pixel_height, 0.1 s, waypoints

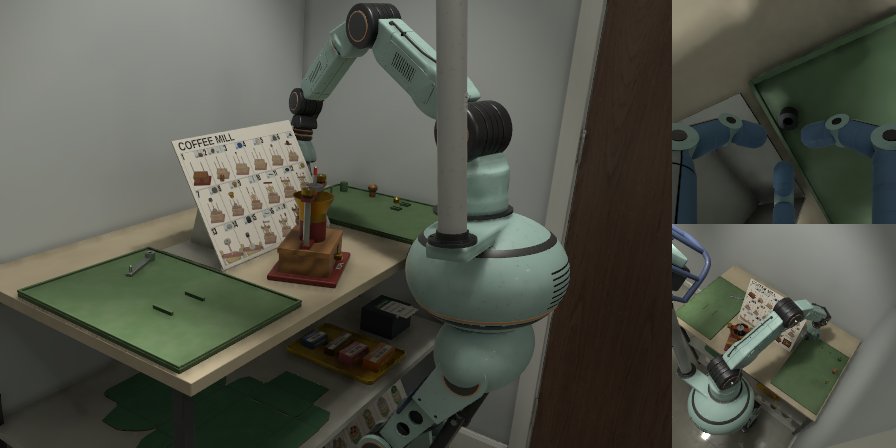R -87 506 1785, -7 99 -10, 100 8 2, 32, tips 0 -24 133, 21 12 133, -21 12 133. Base. Camera 563, 2 32 95, 100 -6 0

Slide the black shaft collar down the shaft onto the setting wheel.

R294198037500499500501t500500500i500501500m500500500 B500500500
